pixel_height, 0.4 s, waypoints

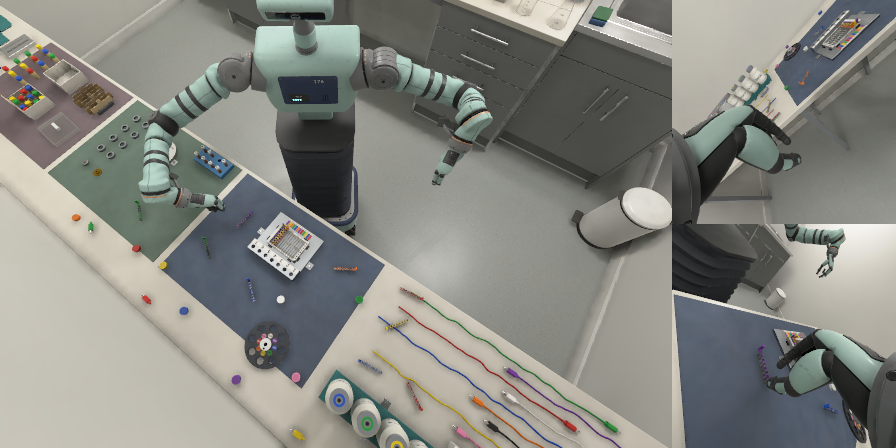R -421 919 438, 13 99 0, 99 -13 0, 8, tips 13 25 105, 13 54 106, 5 36 62. L 296 819 489, 0 100 0, 49 0 87, 8, tips 13 -24 105, 13 -54 105, 6 -36 62. Base. Camera 1012, -2 92 38, 100 2 0

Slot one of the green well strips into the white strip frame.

R184203092501551505501t500500500i500501499m500500500 L436178193500500500501t500501500i500499500m500500500 B500500500
